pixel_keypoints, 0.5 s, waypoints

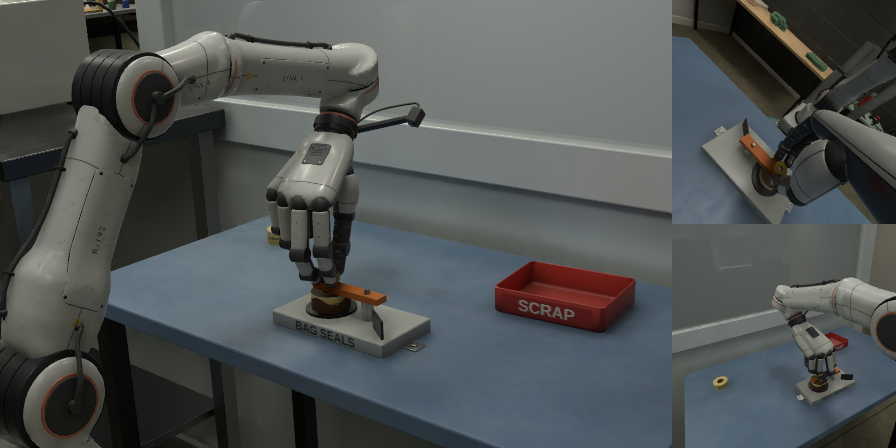R -9 64 1394, 6 95 31, -47 29 -83, 21, tips 21 45 176, 33 87 177, 9 86 177, -14 57 93, -30 56 84. Base. Camera 569, -5 -95 -30

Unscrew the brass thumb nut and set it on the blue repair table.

R488446500491561495494569504t504538486i497483494m499484493r500500492l500502493 B500500500
